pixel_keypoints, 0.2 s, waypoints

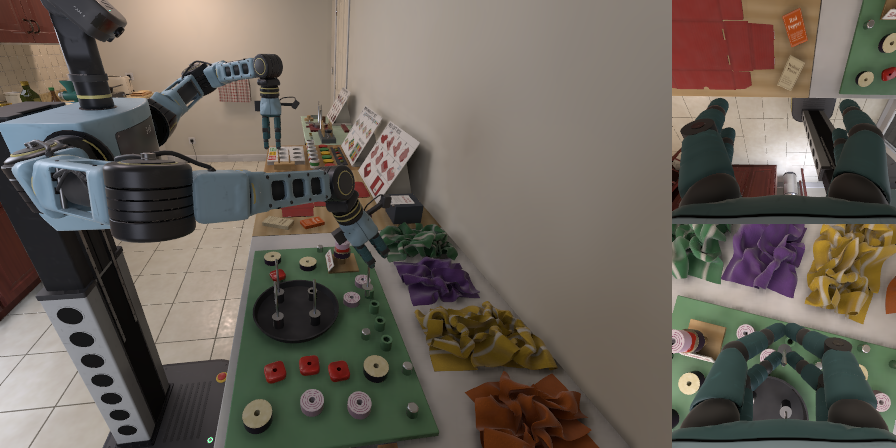R 89 73 733, 44 68 59, 38 46 -81, 0, tips 19 -5 131, 19 8 131, -19 9 131, -19 -9 131. L -210 -280 1071, -3 88 48, 14 48 -87, 112, tips 19 66 131, 19 -66 131, -19 -66 131, -19 66 131. Base. Camera 1444, 2 -88 -48

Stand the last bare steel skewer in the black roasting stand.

R495485509517536508520543509t500503499i500496498m500495498r500505498 L434316500 B500500500
